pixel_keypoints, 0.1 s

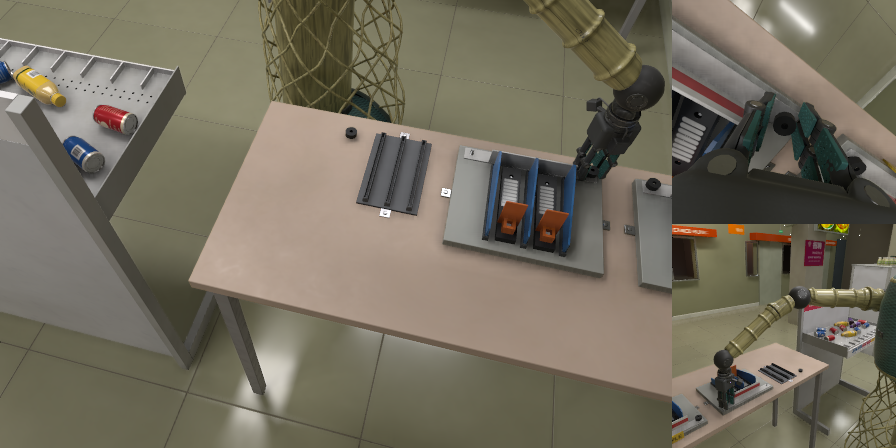R 579 -131 1227, 0 56 83, 100 -6 4, 34. Base. Camera 990, 1 -56 -83

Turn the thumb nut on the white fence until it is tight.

R779370488745425489766425489
